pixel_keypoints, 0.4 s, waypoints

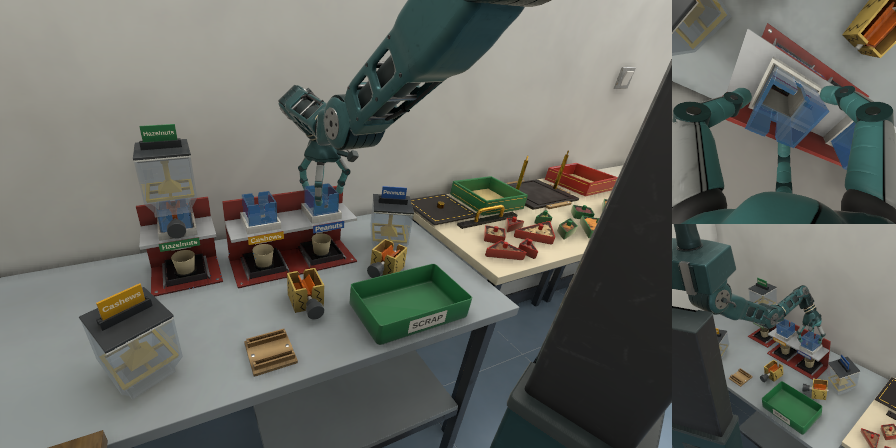R -38 -88 983, -5 87 49, -91 17 -37, 89, tips 0 -51 152, 48 28 153, -45 26 152. Base. Camera 611, 4 -87 -49

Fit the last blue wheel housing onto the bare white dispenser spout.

R485378493505439496463448490t500493500i501501500m488507500 B501500500
